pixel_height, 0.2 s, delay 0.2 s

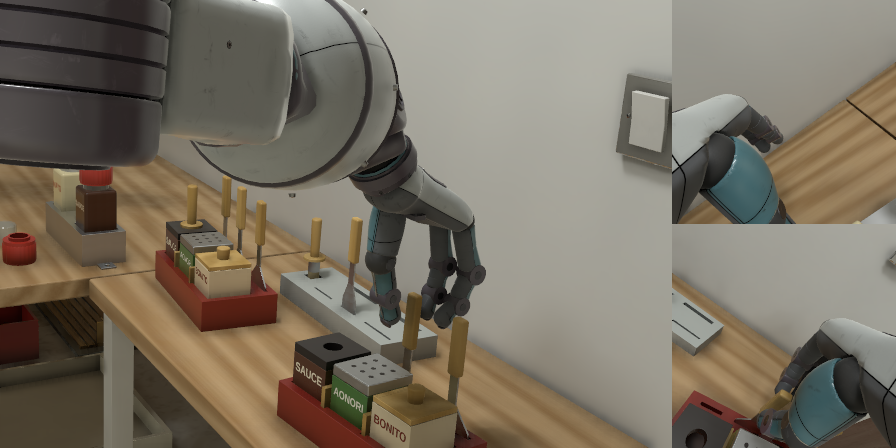R 105 370 957, 1 100 1, 82 -1 57, 23, tips 35 38 153, 29 79 154, 6 83 154. L -354 252 1608, 0 100 0, -90 0 -44, 119, tips 21 14 152, 30 -130 154, 6 -130 154. Base. Camera 516, 2 29 96, 100 -7 0

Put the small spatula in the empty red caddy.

R415304150500500500499t491499500i501500501m500499500 B500500500
